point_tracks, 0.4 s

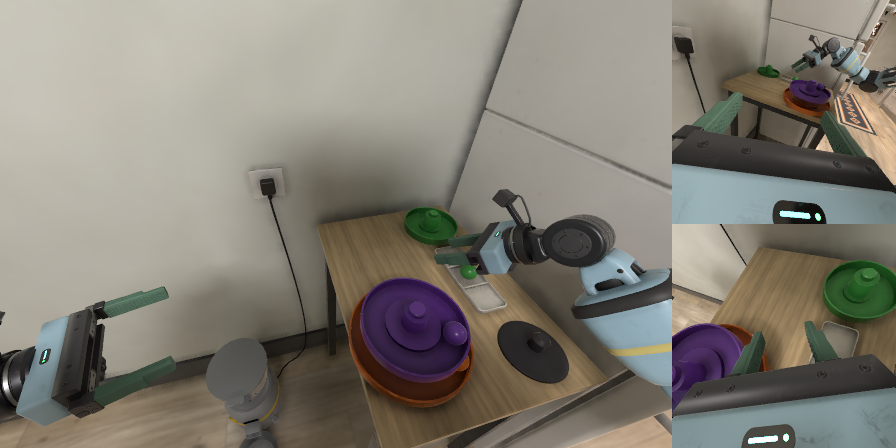R 239 56 548, -55 16 82, 68 -47 55, 56. L -243 142 357, 86 -27 43, 50 56 -66, 110. Base. Camera 499, 0 -77 -64
0: (510.1, 244.2, 0.450)
1: (439.3, 259.4, 0.527)
2: (455.2, 240.2, 0.569)
10: (41.6, 370.7, 0.305)
11: (162.1, 369.9, 0.314)
12: (156.8, 291.6, 0.400)
base: (0.000, 0.000, 0.000)

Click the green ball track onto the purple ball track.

0: (489.2, 219.2, 0.523)
1: (430.7, 228.7, 0.615)
2: (452.6, 216.8, 0.648)
10: (41.6, 370.7, 0.305)
11: (162.0, 370.0, 0.314)
12: (156.8, 291.7, 0.400)
